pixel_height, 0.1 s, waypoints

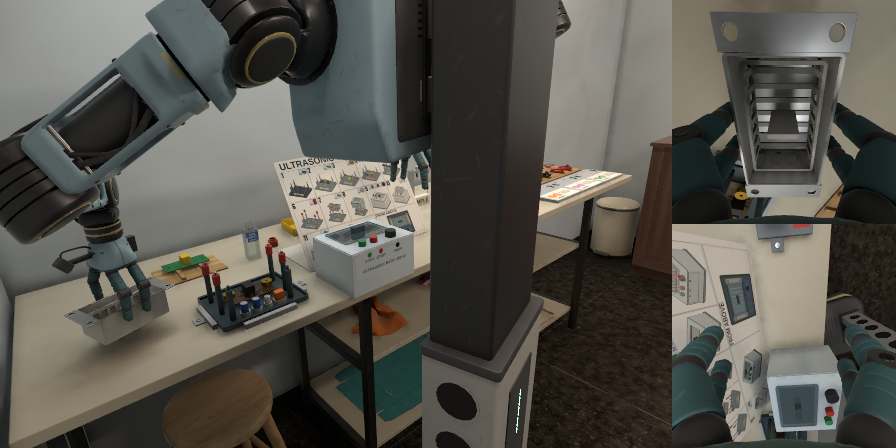R 190 256 1072, 0 100 0, 53 0 -85, 109, tips 19 -63 131, 19 63 131, -19 63 131, -19 -63 131. L -432 371 694, 0 100 0, -83 0 56, 73, tips 19 44 131, 19 -45 131, -19 -45 131, -19 45 132. Base. Camera 453, -2 32 95, 100 7 0

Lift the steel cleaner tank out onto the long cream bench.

R413179196499500501501t500500500i500500500m500500500r500500500 L127317049500500501485t500477497i500536494m500536494r500467495 B500500501
